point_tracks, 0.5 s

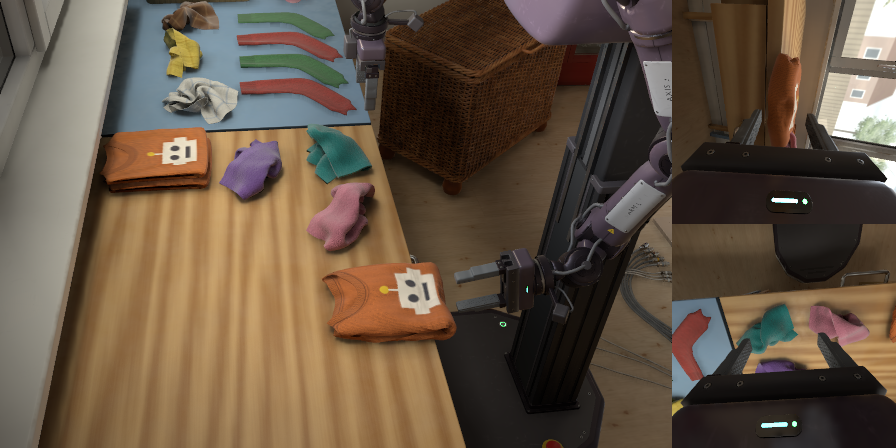R 58 -265 1479, -3 76 65, 13 65 -75, 96. L 222 119 1309, -98 20 -1, -15 -74 -66, 64. Base. Camera 1717, 3 -76 -65
0: (367.9, 32.9, 1.401)
1: (359.8, 74.4, 1.523)
2: (369.4, 104.5, 1.436)
10: (529.0, 277.0, 1.310)
11: (461.0, 274.4, 1.282)
12: (462.9, 306.9, 1.337)
base: (0.000, 0.000, 0.000)

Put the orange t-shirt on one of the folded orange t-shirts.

0: (367.7, 33.1, 1.401)
1: (359.7, 74.5, 1.523)
2: (369.3, 104.6, 1.436)
10: (537.0, 264.6, 1.287)
11: (466.0, 268.8, 1.270)
12: (472.9, 299.4, 1.322)
